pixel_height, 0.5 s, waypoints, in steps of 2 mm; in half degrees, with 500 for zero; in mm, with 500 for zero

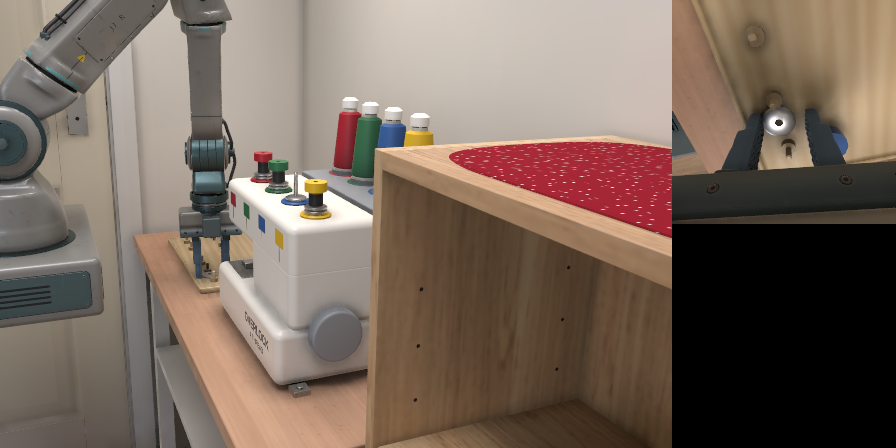R -226 440 1216, 0 100 0, 97 0 24, 37. Camera 1160, 0 27 96, 100 -2 0

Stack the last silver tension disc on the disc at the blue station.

R211269360500500500463
